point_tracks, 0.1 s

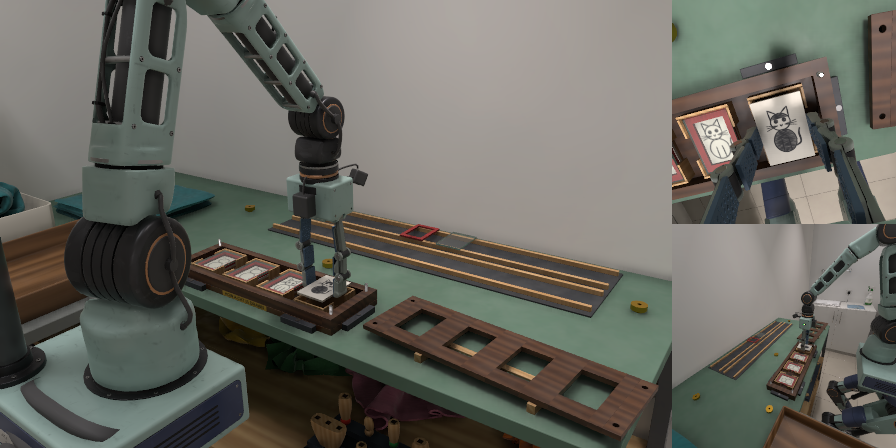R -21 94 1050, 4 93 35, 79 19 -58, 55. Base. Camera 512, -3 -94 -35
0: (319.9, 212.3, 1.008)
1: (306.4, 272.7, 1.072)
2: (340.3, 283.4, 1.028)
base: (0.000, 0.000, 0.000)

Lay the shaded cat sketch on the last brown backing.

0: (321.0, 214.8, 1.011)
1: (308.7, 275.8, 1.072)
2: (339.1, 285.3, 1.033)
